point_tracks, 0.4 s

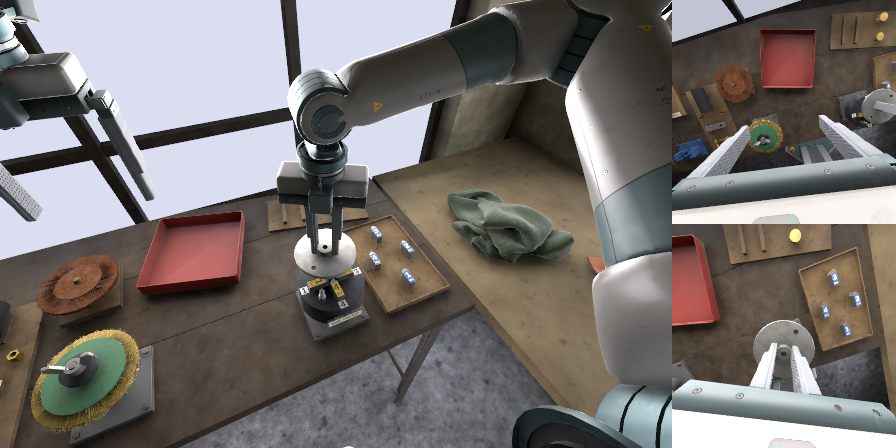R -19 40 550, -1 69 72, 100 6 -5, 26. L -325 -34 401, 0 70 71, 96 -21 21, 128. Base. Camera 1388, 0 -70 -72
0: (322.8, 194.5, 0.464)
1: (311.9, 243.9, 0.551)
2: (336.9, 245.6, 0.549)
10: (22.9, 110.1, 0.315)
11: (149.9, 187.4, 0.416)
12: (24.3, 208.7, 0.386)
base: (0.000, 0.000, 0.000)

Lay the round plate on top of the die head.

0: (330.1, 211.6, 0.450)
1: (324.9, 261.0, 0.536)
2: (336.2, 260.8, 0.536)
10: (23.2, 110.3, 0.316)
11: (149.9, 187.5, 0.417)
12: (24.3, 208.6, 0.386)
